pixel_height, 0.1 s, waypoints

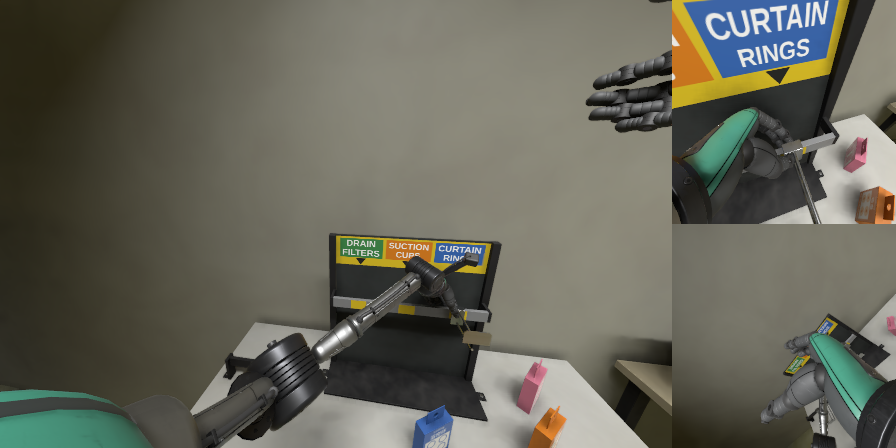R 255 -89 225, -78 0 62, 59 30 74, 96, tips 15 -12 123, 21 106 124, 4 106 125, -13 107 122, -28 104 102. L 320 401 524, 52 85 -9, -15 -1 -99, 11, tips 15 -32 124, 24 -59 126, 6 -59 126, -10 -43 56, -22 -42 51. Base. Head 30 16. Camera 696, 0 28 96, 100 0 0

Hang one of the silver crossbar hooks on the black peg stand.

R631049784500500500500 L452309295503497500489t501496498i499503499m500502499r500500500l500500500 B500501500
